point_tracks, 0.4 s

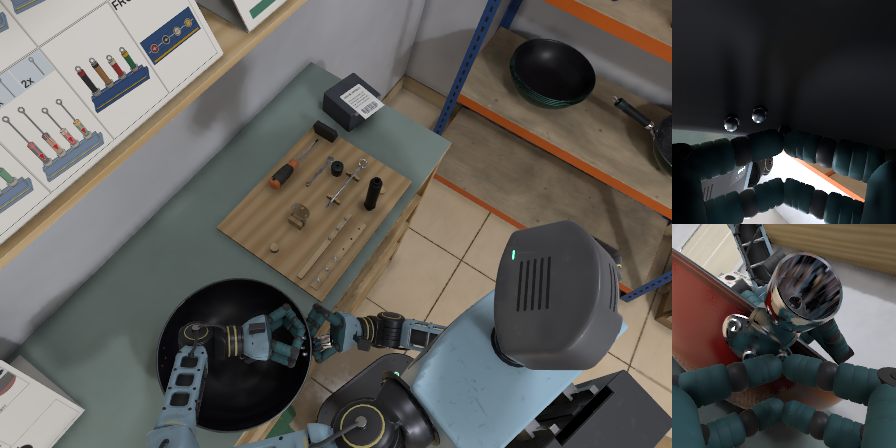R -74 234 1030, -90 -5 -43, 13 -98 -15, 0, tips 19 -9 108, 19 7 108, -19 6 110, -19 -7 113. L -59 225 999, 95 -4 29, -22 -74 63, 0, tips 19 7 109, 19 -7 110, -19 -5 108, -19 5 108. Base. Camera 1090, 9 -46 -88
0: (350.2, 330.1, 1.081)
1: (299.6, 337.0, 1.031)
2: (300.7, 328.1, 1.028)
3: (0.019, -0.009, 0.108)
4: (0.019, 0.007, 0.108)
5: (-0.019, 0.006, 0.110)
6: (-0.019, -0.007, 0.113)
10: (248.0, 338.2, 0.963)
11: (305.6, 327.7, 1.005)
12: (307.4, 336.3, 0.992)
13: (0.019, 0.007, 0.109)
14: (0.019, -0.007, 0.110)
15: (-0.019, -0.005, 0.108)
16: (-0.019, 0.005, 0.108)
base: (0.000, 0.000, 0.000)

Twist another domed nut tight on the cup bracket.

0: (350.1, 330.0, 1.081)
1: (299.5, 336.9, 1.031)
2: (300.6, 328.0, 1.028)
3: (0.019, -0.006, 0.107)
4: (0.019, 0.002, 0.105)
5: (-0.019, 0.004, 0.109)
6: (-0.019, -0.005, 0.112)
10: (248.8, 336.4, 0.962)
11: (307.4, 330.7, 0.999)
12: (307.7, 340.6, 0.992)
13: (0.019, -0.003, 0.100)
14: (0.019, 0.008, 0.096)
15: (-0.019, 0.008, 0.096)
16: (-0.019, -0.008, 0.097)
